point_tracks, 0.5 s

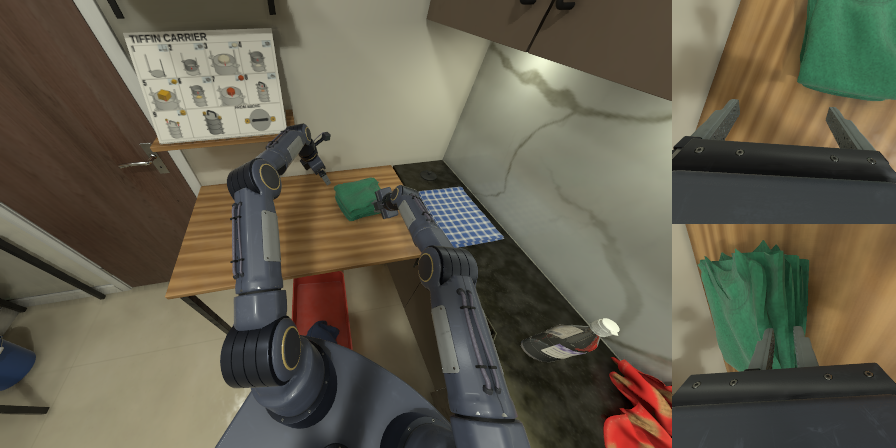R 168 -73 941, -25 6 97, 30 95 2, 23. L -62 -215 938, 29 34 90, 48 76 -44, 108. Base. Head 29 49. Camera 719, 0 -66 -75
0: (388.5, 201.3, 0.825)
1: (373.4, 200.7, 0.940)
2: (376.4, 210.5, 0.941)
10: (309.1, 154.1, 0.830)
11: (327.4, 182.1, 0.910)
12: (313.6, 161.8, 0.966)
base: (0.000, 0.000, 0.000)
head: (0.500, 0.850)

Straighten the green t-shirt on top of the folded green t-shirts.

0: (387.9, 200.6, 0.829)
1: (372.9, 200.3, 0.945)
2: (375.7, 209.4, 0.946)
head: (0.502, 0.850)
